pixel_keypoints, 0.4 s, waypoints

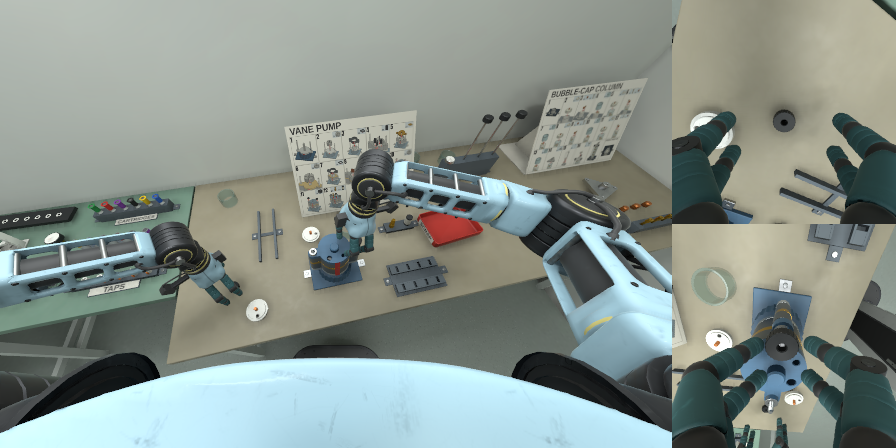R 36 44 563, -13 58 81, 36 78 -50, 36, tips 18 -26 131, 19 26 131, -19 25 131, -19 -25 131. L -307 158 610, 0 54 84, -66 -63 41, 89, tips 18 53 131, 19 -52 131, -19 -52 131, -19 52 132. Base. Head 0 57. Camera 1448, 0 -54 -84

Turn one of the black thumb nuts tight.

R524481498510530464530531512t500500500i500501500m500500500r500500500 L365560500378564500397608500i500500500m500500500r500500500 B500500500 E500500
